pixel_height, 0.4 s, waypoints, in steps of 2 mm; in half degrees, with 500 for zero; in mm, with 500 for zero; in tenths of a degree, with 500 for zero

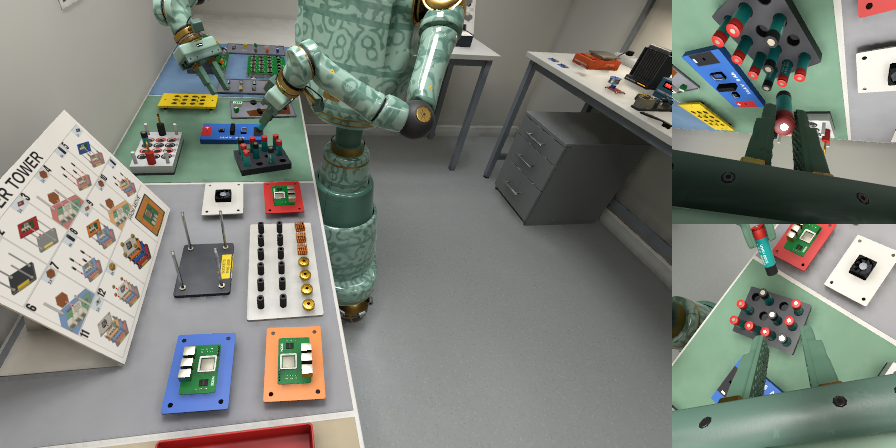R -284 405 1002, 54 78 -32, -56 5 -83, 32. L -144 444 923, -48 82 30, -40 10 -91, 17. Base. Camera 1488, 6 65 76, 100 -9 0

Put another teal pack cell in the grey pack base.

R238094543471500455500 L275114534531500550494 B500500500
